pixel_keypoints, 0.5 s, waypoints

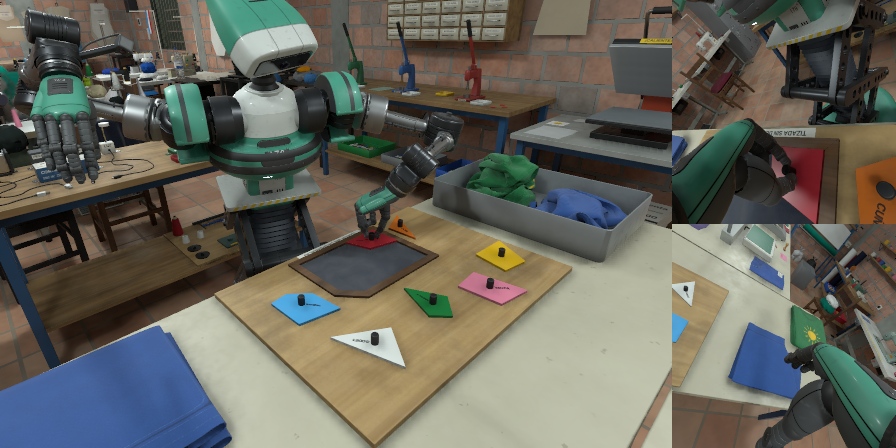R -400 -101 675, 3 90 44, 38 40 -83, 96, tips 15 -12 123, 21 106 124, 4 106 125, -13 107 122, -28 104 102. L 87 22 1014, 2 89 45, 98 7 -19, 2, tips 15 -34 124, 16 -58 125, 6 -45 63, -10 -42 56, -22 -42 51. Camera 511, -3 -90 -44

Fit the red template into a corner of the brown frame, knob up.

R233293500 L535446502541514501529513503t500503500i500497500m500500500r500501500l500500500
